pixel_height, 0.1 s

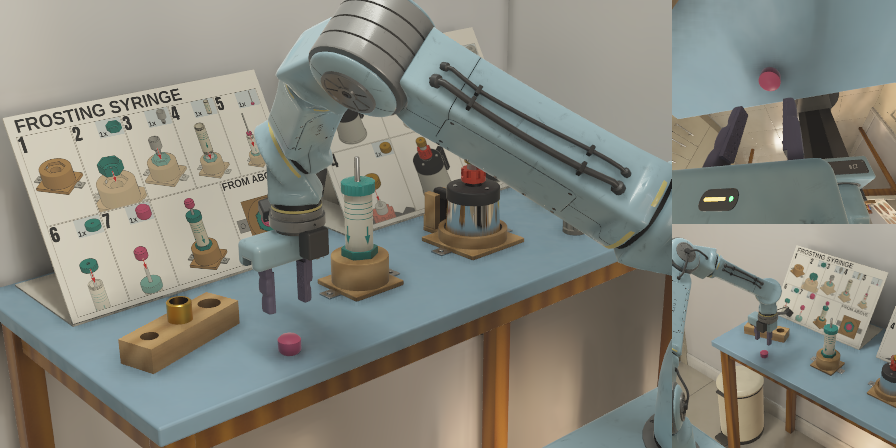R -63 567 1298, 0 100 0, 78 0 63, 44. Base. Camera 644, -1 34 94, 100 3 0

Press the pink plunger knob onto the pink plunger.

R300296072 B500500500
